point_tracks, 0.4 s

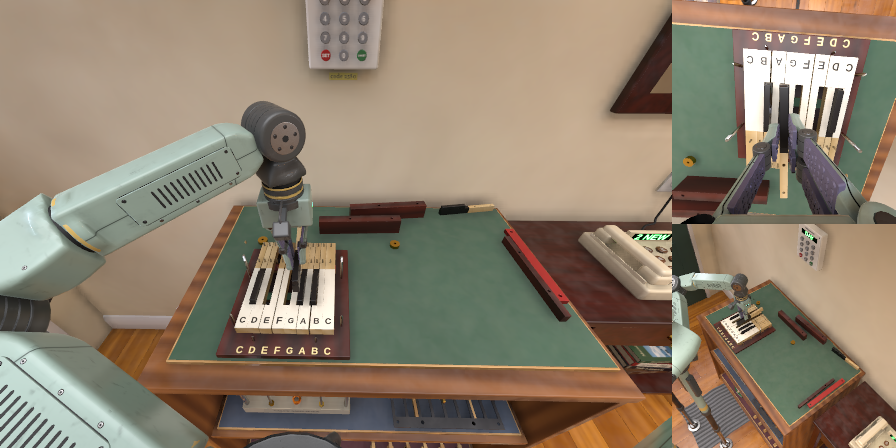R -79 63 513, 3 77 63, -100 6 -2, 10. Base. Camera 518, 0 -77 -64
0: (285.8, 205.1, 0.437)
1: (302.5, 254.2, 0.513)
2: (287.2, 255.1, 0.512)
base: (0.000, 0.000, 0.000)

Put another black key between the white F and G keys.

0: (277.3, 215.3, 0.457)
1: (291.6, 261.6, 0.532)
2: (281.6, 261.6, 0.533)
